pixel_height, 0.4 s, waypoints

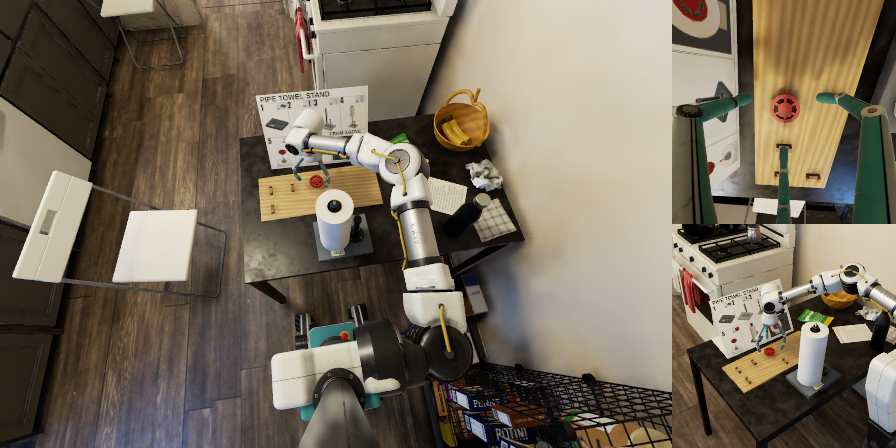R -84 1000 609, 0 100 0, -28 0 -96, 111, tips 0 -61 199, 53 31 199, -55 31 200. Camera 1074, 0 93 37, 100 0 0

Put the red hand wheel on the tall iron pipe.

R315179039499499500472t500513500i490494500m515492500
